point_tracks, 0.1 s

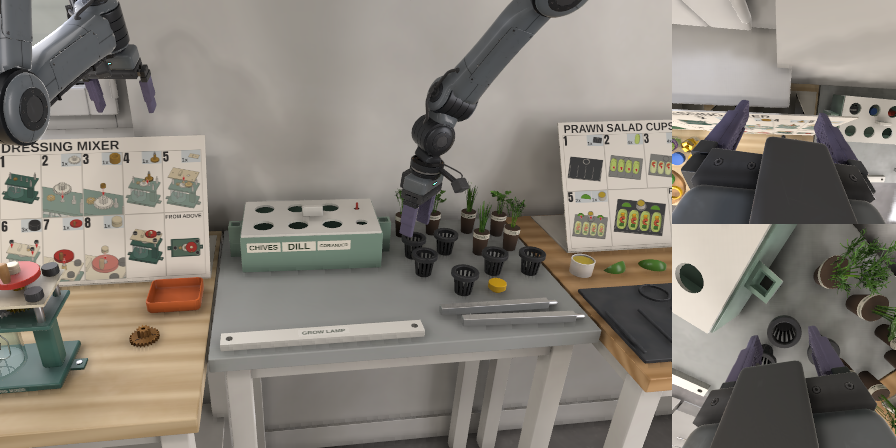R 175 -1 1201, -10 86 50, 58 -36 73, 66. L -431 -246 1121, -1 69 72, 100 1 0, 94. Base. Camera 617, 1 -89 -45
0: (424.3, 173.2, 1.141)
1: (404.9, 229.9, 1.169)
2: (423.4, 215.7, 1.233)
10: (108.0, 49.7, 1.034)
11: (152.8, 103.7, 1.121)
12: (97.2, 103.2, 1.120)
base: (0.000, 0.000, 0.000)

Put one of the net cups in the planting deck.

0: (423.9, 176.8, 1.144)
1: (404.6, 233.2, 1.173)
2: (423.1, 218.8, 1.236)
10: (107.9, 49.7, 1.034)
11: (152.8, 103.6, 1.121)
12: (97.2, 103.1, 1.120)
